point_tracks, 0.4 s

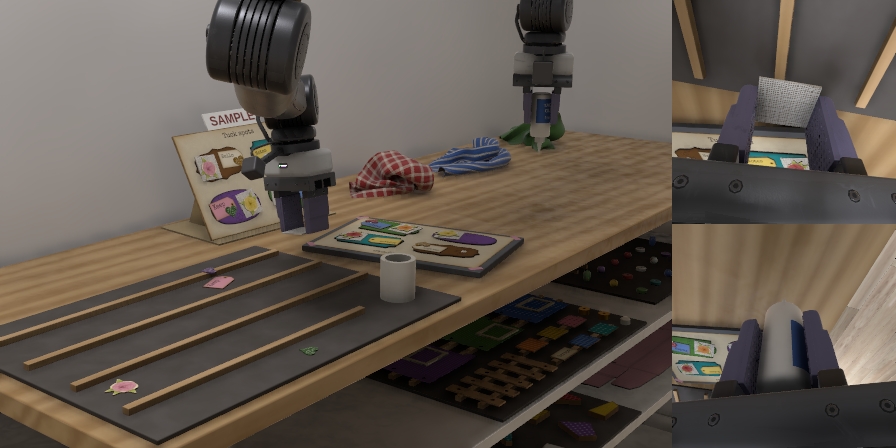R 341 -181 1644, 0 97 26, 98 6 -21, 31. L -46 -2 1416, 11 98 15, -71 -3 71, 41. Base. Camera 441, 0 -97 -26
0: (543.7, 41.3, 1.613)
1: (524.3, 113.9, 1.650)
2: (555.6, 114.8, 1.639)
10: (293.5, 138.5, 1.398)
11: (288.8, 221.1, 1.438)
12: (318.1, 222.4, 1.395)
base: (0.000, 0.000, 0.000)

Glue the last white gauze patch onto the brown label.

0: (543.8, 41.1, 1.613)
1: (525.3, 113.7, 1.649)
2: (554.7, 114.6, 1.639)
10: (364.5, 137.4, 1.413)
11: (349.9, 220.9, 1.438)
12: (390.3, 218.3, 1.434)
